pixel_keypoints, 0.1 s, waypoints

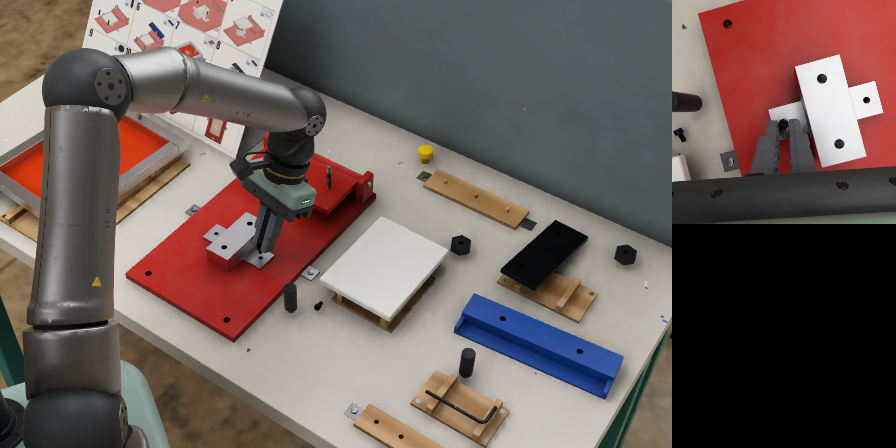R -112 27 1480, -27 84 48, -70 -51 50, 9. Base. Camera 1121, 0 -70 -71

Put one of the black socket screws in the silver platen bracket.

R446428502433532502423520501 B500500500
